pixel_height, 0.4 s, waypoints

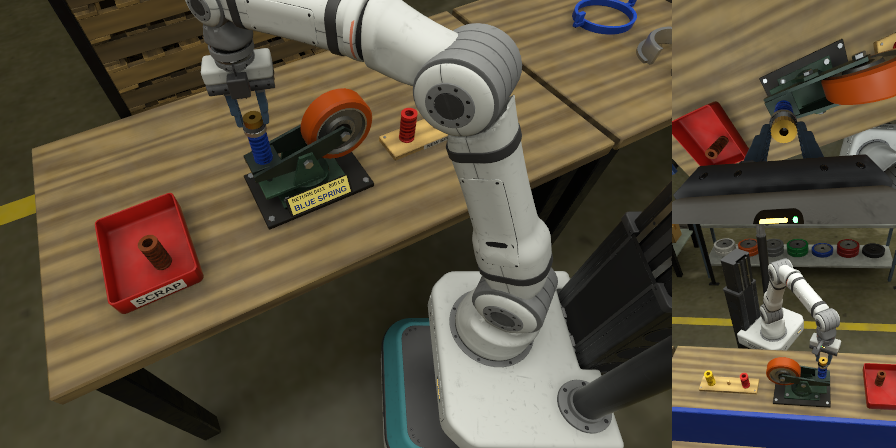R -183 509 600, 0 100 1, 99 -1 12, 37. Base. Camera 741, -5 82 57, 100 6 0

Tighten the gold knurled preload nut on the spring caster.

R251116233500506500489 B501500500
